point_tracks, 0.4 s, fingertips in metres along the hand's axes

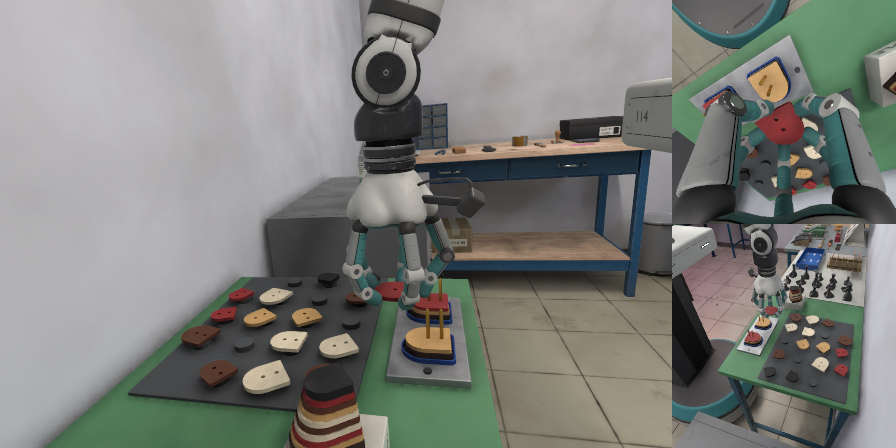R 75 80 493, 8 96 26, -99 5 12, 48, tips 0 -33 146, 30 -10 146, 19 25 146, -19 26 146, -31 -10 146. Base. Camera 303, -9 -96 -26
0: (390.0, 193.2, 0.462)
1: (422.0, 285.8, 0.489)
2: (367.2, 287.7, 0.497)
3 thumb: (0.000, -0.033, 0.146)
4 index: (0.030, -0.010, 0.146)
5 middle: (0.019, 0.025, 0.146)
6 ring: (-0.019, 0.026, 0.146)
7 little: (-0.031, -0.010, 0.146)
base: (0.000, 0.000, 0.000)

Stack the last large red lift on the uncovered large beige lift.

0: (421.6, 200.6, 0.458)
1: (447.6, 293.9, 0.484)
2: (403.6, 295.1, 0.493)
3 thumb: (0.000, -0.023, 0.143)
4 index: (0.019, -0.009, 0.142)
5 middle: (0.012, 0.017, 0.142)
6 ring: (-0.012, 0.016, 0.141)
7 little: (-0.017, -0.006, 0.141)
